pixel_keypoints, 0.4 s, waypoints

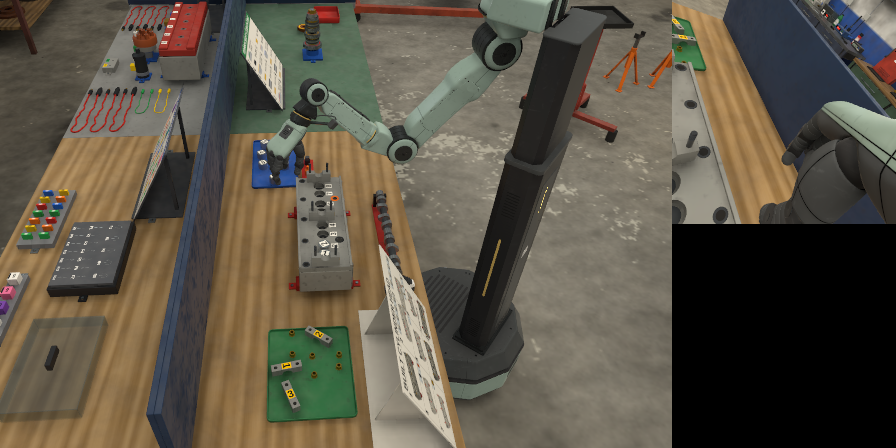R -148 -149 1683, -3 74 67, -74 44 -51, 34, tips 19 19 149, 19 93 150, 8 52 89, -14 48 80. Base. Camera 1247, 2 -74 -67

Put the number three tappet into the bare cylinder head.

R442357588448399582438407586t500500500i500500500m500500499r500500500 B500500500
